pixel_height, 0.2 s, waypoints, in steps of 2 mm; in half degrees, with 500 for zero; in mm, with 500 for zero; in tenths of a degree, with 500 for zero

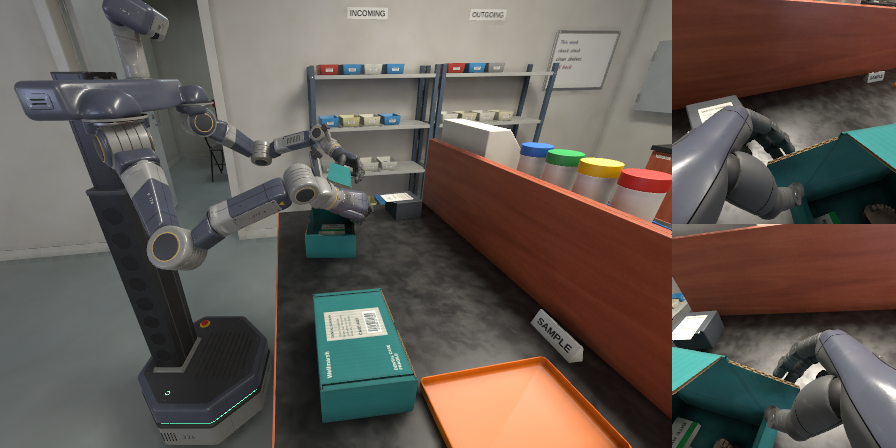R 43 341 777, 4 72 69, 100 -4 -2, 28, tips 15 24 125, 24 68 126, 6 67 126, -10 40 66, -21 39 59. L 50 341 1081, 1 72 -70, -100 4 2, 30, tips 15 -23 124, 24 -68 125, 6 -67 126, -10 -41 66, -21 -40 59. Base. Camera 1337, -1 44 90, 100 2 0

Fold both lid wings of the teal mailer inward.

R352211498500500500490t500505500i500494500m500494500r500500500l500500499 L350178498500500500492t500496500i500505500m500506500r500500500l500500500
